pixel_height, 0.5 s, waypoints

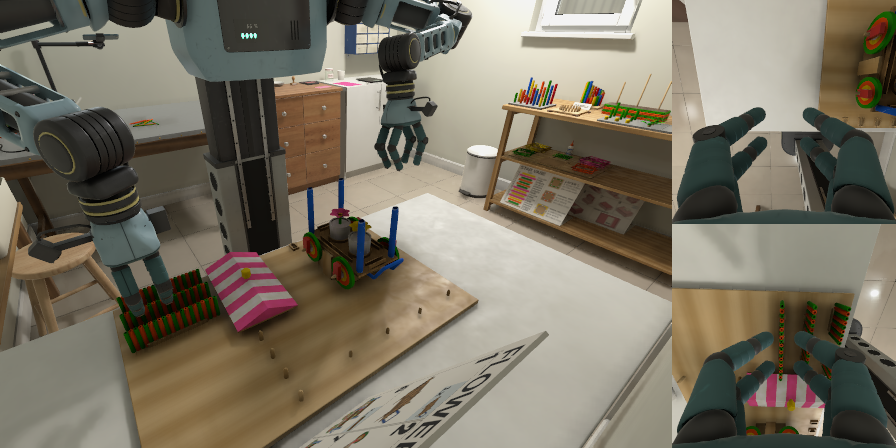R -268 332 367, 1 100 2, -61 -1 79, 21, tips 19 -18 131, 19 19 131, -19 19 131, -19 -18 131. L 150 268 737, 10 99 -14, -81 0 -58, 38, tips 19 27 131, 19 -27 131, -19 -27 131, -19 27 131. Base. Camera 429, 0 51 86, 100 0 0

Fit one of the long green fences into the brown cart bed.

R144309074498505501500t500499500i500500500m500499500r500500500 L401160161500500500500t500499500i500500500m500501500r500500500 B500500500
